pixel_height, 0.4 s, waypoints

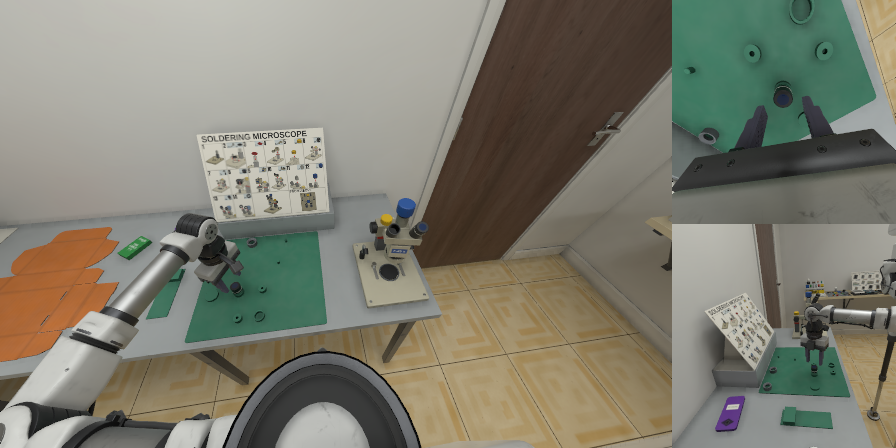R -314 595 347, 0 100 0, -29 0 -96, 50. Base. Camera 679, 0 72 70, 100 0 0

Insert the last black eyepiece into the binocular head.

R234286045500500499500 B500500500
